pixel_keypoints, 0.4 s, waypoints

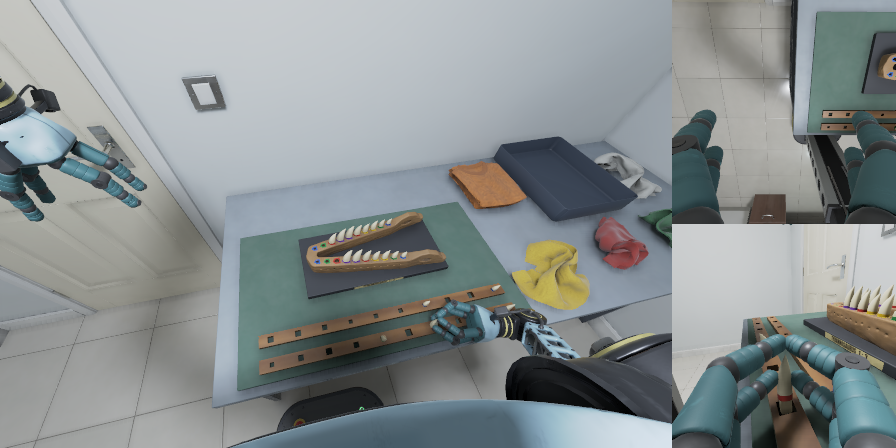R 257 240 625, -100 -6 -1, 4 -77 64, 0, tips 19 -5 131, 19 8 130, -19 13 131, -19 -12 131. L -381 -40 387, 0 62 79, 98 -16 13, 112, tips 19 66 131, 19 -66 131, -19 -66 131, -19 66 131. Base. Head -12 52. Camera 711, 0 -61 -79

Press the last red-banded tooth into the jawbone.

R653648503606650504604638503t500503499i500496499m500494498r500506498 L173352499299450499205470500 B500500500
